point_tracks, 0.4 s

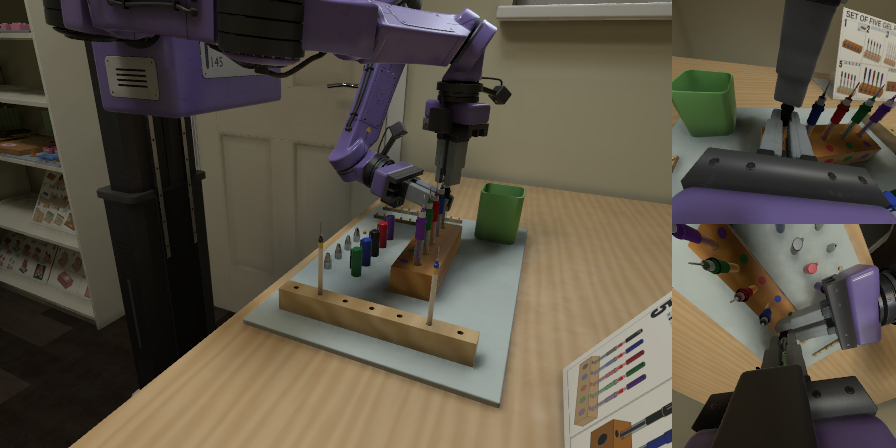R 190 -81 721, -3 93 37, -57 -32 76, 11. L 185 -36 742, 74 44 -51, -65 27 -71, 12. Base. Camera 333, 2 -93 -37
0: (456.4, 102.1, 0.676)
1: (454.2, 177.5, 0.709)
2: (440.1, 173.2, 0.733)
10: (386.3, 175.4, 0.803)
11: (437.0, 204.3, 0.731)
12: (445.6, 200.0, 0.753)
base: (0.000, 0.000, 0.000)

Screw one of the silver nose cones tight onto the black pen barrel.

0: (456.3, 102.1, 0.676)
1: (446.6, 176.9, 0.712)
2: (447.8, 173.9, 0.730)
10: (386.4, 175.4, 0.803)
11: (438.7, 203.6, 0.735)
12: (444.1, 200.9, 0.749)
